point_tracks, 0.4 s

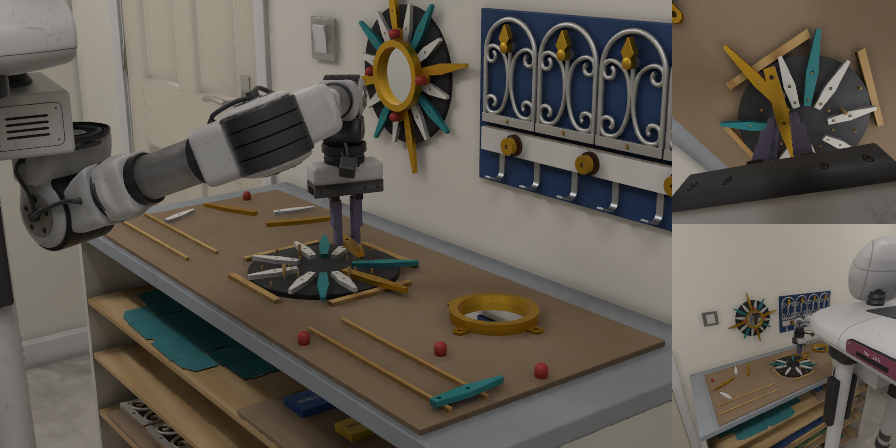R 17 20 1623, 3 96 29, -96 11 -26, 18. Base. Camera 569, -3 -96 -29
0: (343.5, 161.5, 1.589)
1: (357.2, 234.0, 1.628)
2: (334.4, 236.8, 1.618)
base: (0.000, 0.000, 0.000)

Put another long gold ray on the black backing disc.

0: (299.5, 157.2, 1.659)
1: (307.2, 227.0, 1.699)
2: (297.0, 229.2, 1.689)
base: (0.000, 0.000, -0.001)
